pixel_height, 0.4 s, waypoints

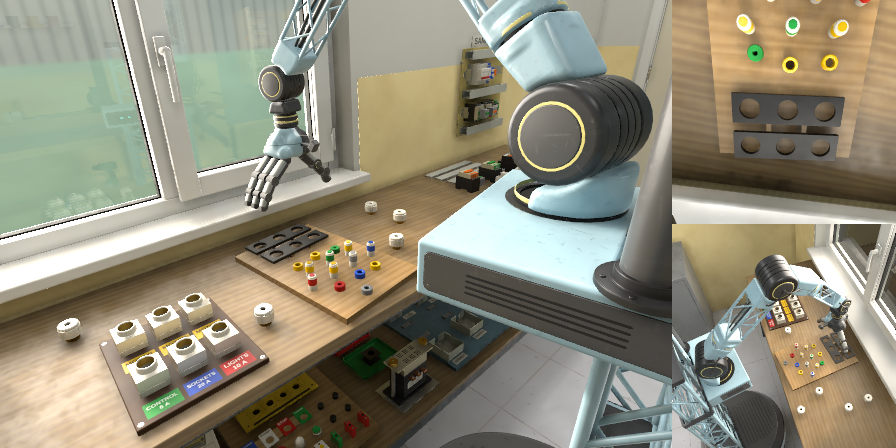R -130 364 1002, 1 100 -1, -70 0 -71, 152, tips 0 -119 156, 30 118 160, 0 118 160, -30 118 160. Camera 544, -2 41 91, 100 5 0

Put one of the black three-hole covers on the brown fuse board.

R293224092500499501500t500499500i500501500m500501500r500501500
